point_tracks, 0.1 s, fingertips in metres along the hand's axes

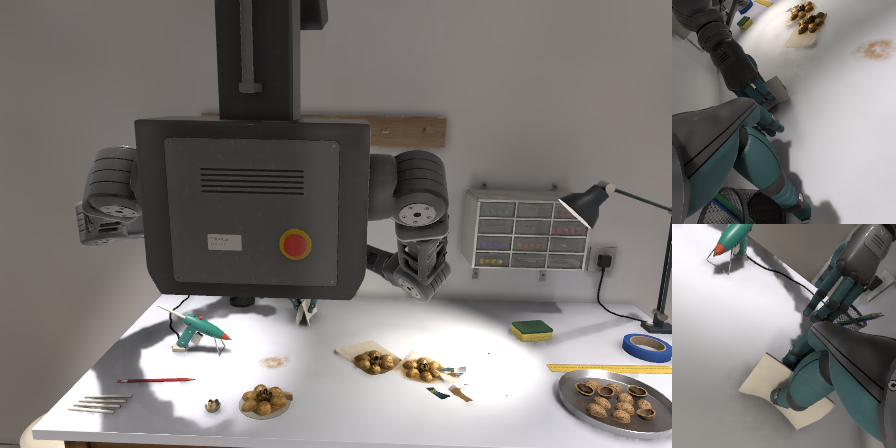R -93 250 1430, -2 96 26, -99 -5 12, 15, tips 16 31 125, 21 61 126, 4 60 126, -13 60 122. L -273 199 1430, -16 95 26, -99 -17 2, 96, tips 15 11 123, 21 -102 125, 4 -105 125, -13 -105 121. Base. Camera 1395, 2 -97 -25
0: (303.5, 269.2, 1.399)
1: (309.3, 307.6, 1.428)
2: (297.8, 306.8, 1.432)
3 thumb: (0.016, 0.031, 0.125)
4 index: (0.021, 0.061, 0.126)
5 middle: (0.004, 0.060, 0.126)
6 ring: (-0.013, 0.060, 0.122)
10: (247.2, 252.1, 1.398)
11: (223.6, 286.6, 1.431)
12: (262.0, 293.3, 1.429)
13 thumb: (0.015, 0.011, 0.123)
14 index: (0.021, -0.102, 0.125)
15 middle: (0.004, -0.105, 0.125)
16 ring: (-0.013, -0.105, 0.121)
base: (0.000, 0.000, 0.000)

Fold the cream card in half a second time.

0: (303.5, 269.5, 1.399)
1: (306.9, 307.8, 1.429)
2: (300.2, 307.3, 1.431)
3 thumb: (0.019, 0.064, 0.109)
4 index: (0.020, 0.039, 0.117)
5 middle: (0.004, 0.048, 0.120)
6 ring: (-0.013, 0.053, 0.122)
10: (247.2, 252.1, 1.398)
11: (223.6, 286.7, 1.431)
12: (262.0, 293.3, 1.429)
13 thumb: (0.015, 0.010, 0.124)
14 index: (0.021, -0.104, 0.125)
